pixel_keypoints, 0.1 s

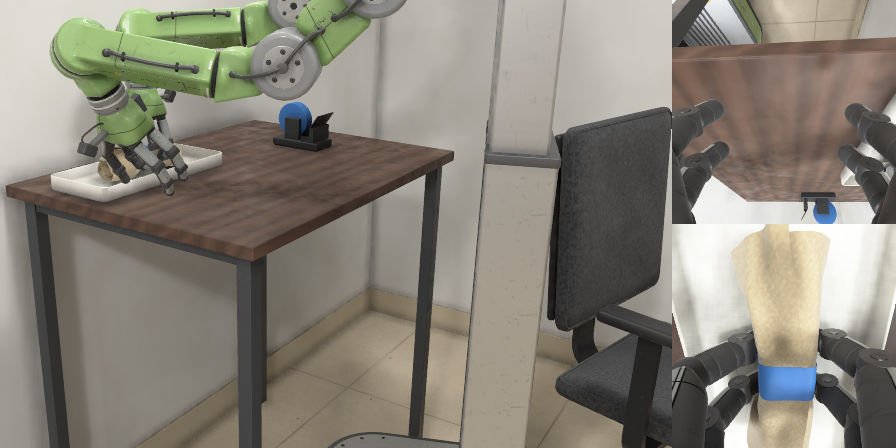R -383 -127 1600, -2 95 32, 86 18 -47, 15, tips 18 -15 147, 18 16 146, -18 14 146, -18 -17 146. L -309 -82 1338, 26 70 67, -81 -21 54, 90, tips 18 53 147, 18 -53 147, -18 -53 147, -18 53 146. Base. Camera 441, 3 -95 -32

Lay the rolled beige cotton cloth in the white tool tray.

R307324502305410501315413502t500501500i500498500m500499500r500501499 L285343500296418499339435501t500500500i500500500m500500500r500499501 B500500500
